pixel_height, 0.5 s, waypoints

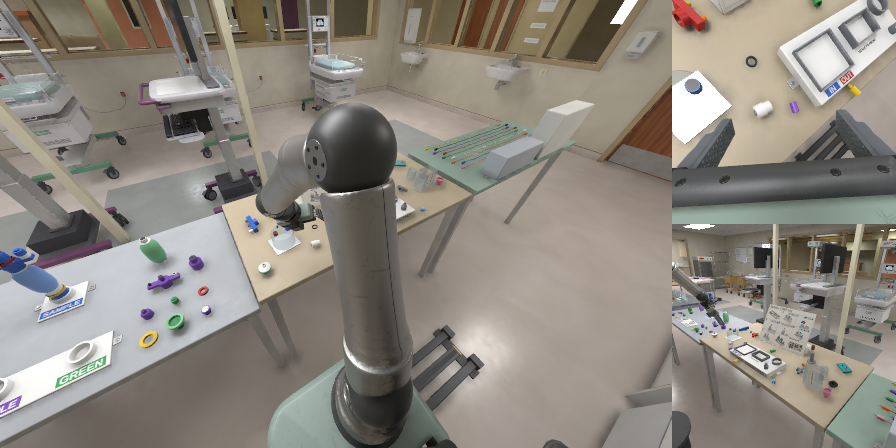R -92 531 557, 31 80 50, 94 -34 -5, 110. Base. Camera 705, 0 69 72, 100 0 0

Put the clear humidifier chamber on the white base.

R290224122473546542500 B500500500
